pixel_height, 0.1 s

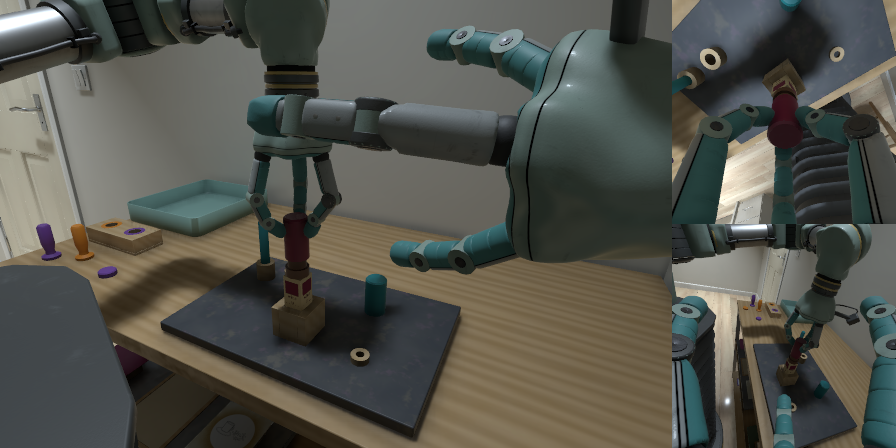R 32 38 231, -66 7 74, 73 25 63, 142, tips 0 -82 147, 71 41 147, -71 41 147. L -49 172 444, 0 100 0, 84 0 -54, 24, tips 0 20 145, 16 -9 146, -18 -11 146. Camera 350, 0 36 93, 100 -1 0

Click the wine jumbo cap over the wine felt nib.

R387143313 L296231167500500500485t500472484i465521471m535520473
